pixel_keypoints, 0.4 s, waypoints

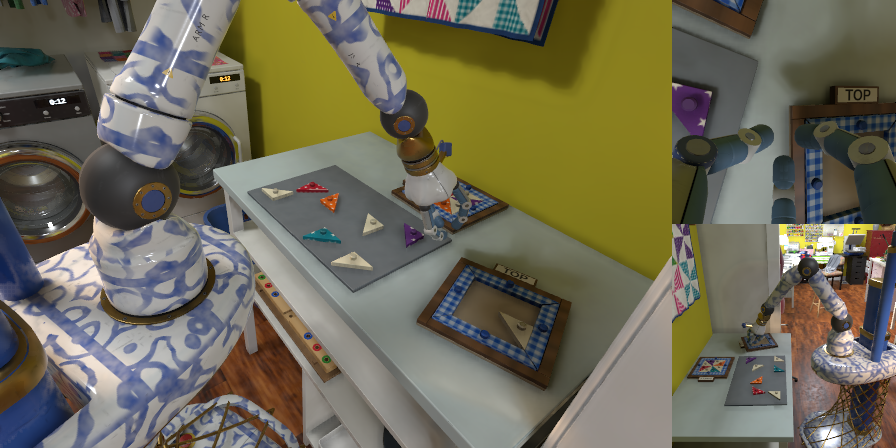R 210 4 760, 42 69 59, 43 42 -80, 20, tips 0 -18 146, 16 9 146, -16 9 146. Base. Camera 520, 4 -82 -57

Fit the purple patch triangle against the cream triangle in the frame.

R588413592577481584587498583t500501500i500500500m500500500
